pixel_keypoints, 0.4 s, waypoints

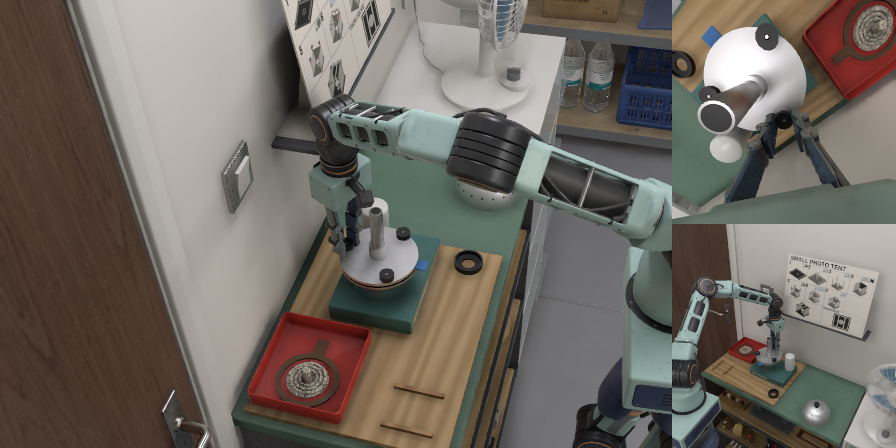R 18 29 1667, 7 70 71, -69 54 -47, 24. Base. Camera 2188, -8 -71 -70

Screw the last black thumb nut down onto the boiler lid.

R505451500519510502498535498
